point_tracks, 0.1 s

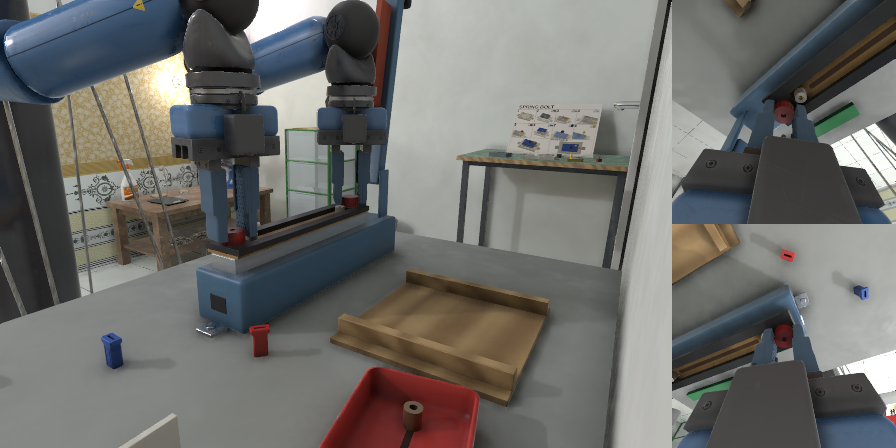R -109 2 452, 0 97 25, -75 16 -64, 23. L 21 -45 636, -1 97 26, -100 2 -9, 25. Base. Camera 224, 1 -97 -25
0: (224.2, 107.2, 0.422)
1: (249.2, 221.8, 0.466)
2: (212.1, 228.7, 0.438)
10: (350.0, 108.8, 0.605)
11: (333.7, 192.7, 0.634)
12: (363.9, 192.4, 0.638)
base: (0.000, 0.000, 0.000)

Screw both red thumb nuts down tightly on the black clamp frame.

0: (224.2, 107.3, 0.421)
1: (246.8, 222.4, 0.464)
2: (214.9, 228.3, 0.440)
10: (350.2, 109.0, 0.605)
11: (337.4, 193.3, 0.631)
12: (360.2, 192.2, 0.640)
